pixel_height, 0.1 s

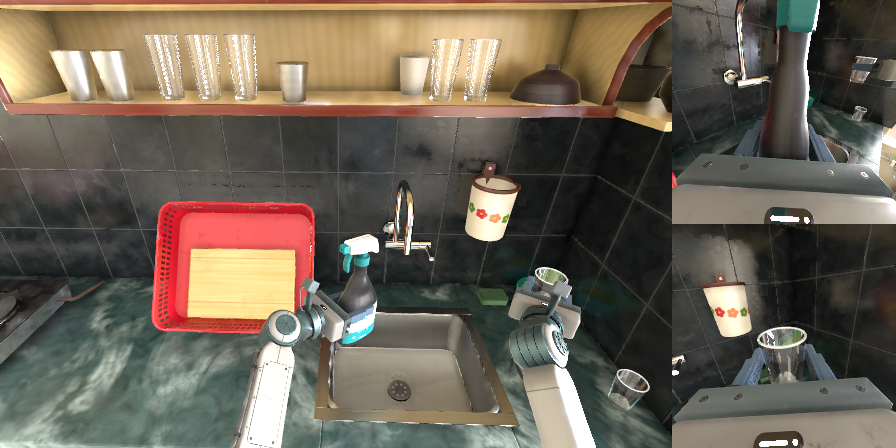R 454 483 581, 55 7 84, 84 0 -55, 58. L 53 545 605, 77 18 61, 62 1 -79, 56. Head 2 29. Camera 960, 0 49 87, 100 0 0

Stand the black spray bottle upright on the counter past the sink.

R561313425500501500497 L358301417500500500493
